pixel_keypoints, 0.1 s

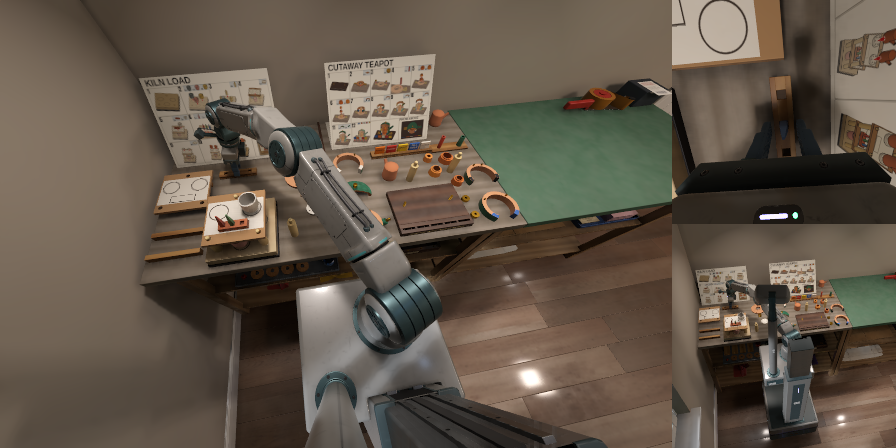R -377 -210 853, -16 54 83, -17 -84 51, 35. Base. Camera 1493, 0 -52 -86

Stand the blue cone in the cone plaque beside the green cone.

R394377499400420508401413491 B500500500
